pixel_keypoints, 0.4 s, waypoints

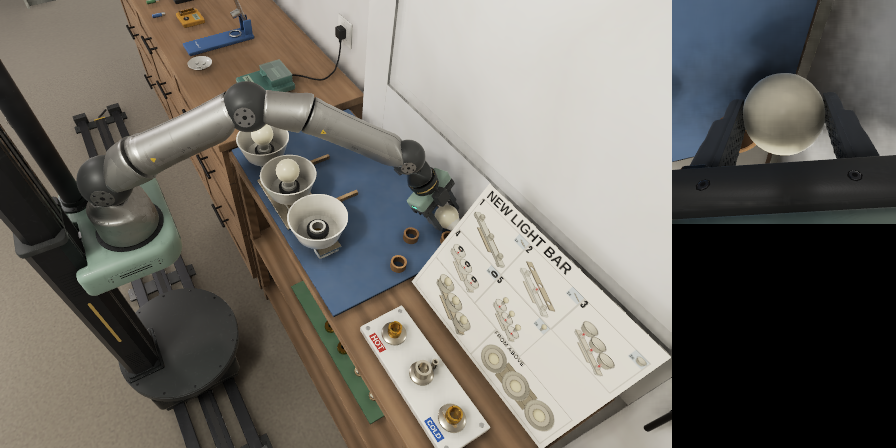R 277 -21 1177, 53 57 63, 64 -75 15, 58. Base. Camera 953, 1 -62 -78

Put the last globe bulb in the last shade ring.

R580397429595466426608431437
